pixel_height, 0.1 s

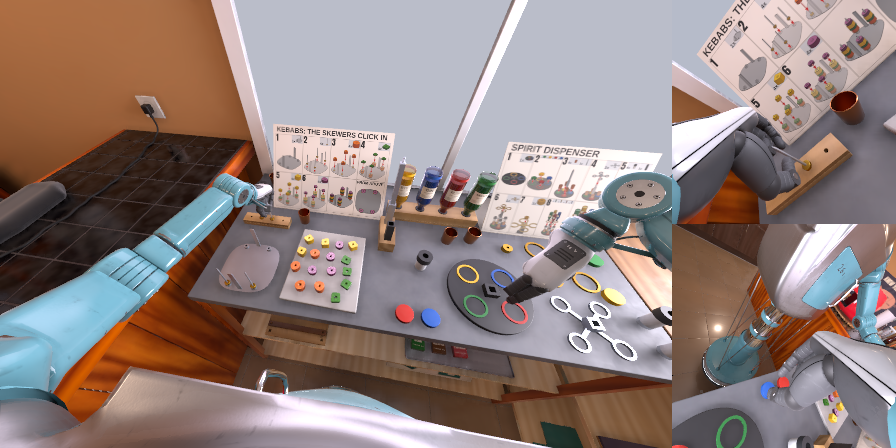R 356 419 186, 0 100 0, -89 0 -46, 10, tips 15 29 124, 16 65 125, 6 44 74. L -234 551 552, -2 100 9, -16 9 -98, 7, tips 18 -31 106, 18 -63 107, 6 -44 74. Base. Head 9 49. Camera 621, 0 75 66, 100 0 0

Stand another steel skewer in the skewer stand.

R517294202500500500501t499500500i499500500m500500499 L268209070500500500496t500495500i500504500m500500500 E500500
